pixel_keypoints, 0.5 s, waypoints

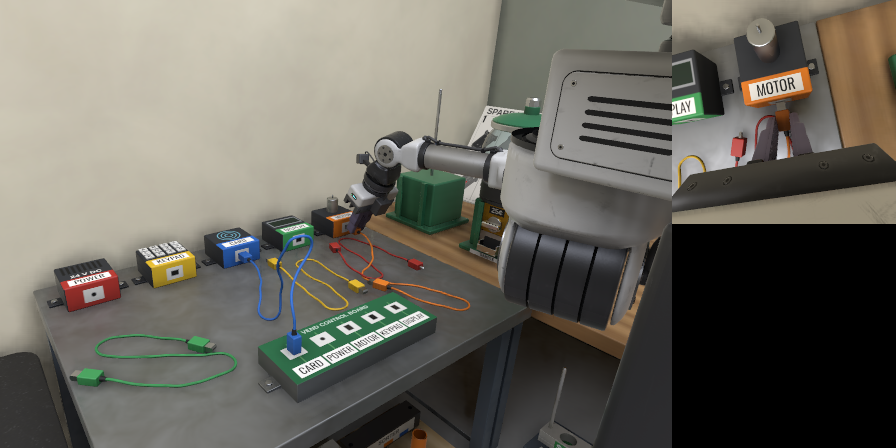R 48 4 1103, -32 69 65, 77 -20 60, 18. Base. Camera 1286, 3 -93 -36

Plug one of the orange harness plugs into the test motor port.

R536442505514501509521498500 B500500500
